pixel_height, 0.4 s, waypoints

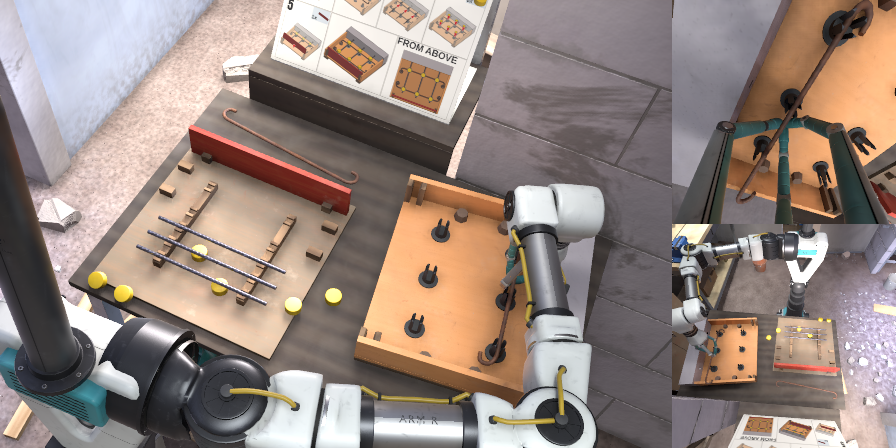R 402 1173 717, -5 98 18, -95 -10 28, 0, tips 0 -8 199, 5 2 199, -4 2 199. Base. Camera 1243, 5 82 57, 100 -6 0

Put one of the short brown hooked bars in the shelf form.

R511277065494502490517t500491501i509506501m490506501 B500500500
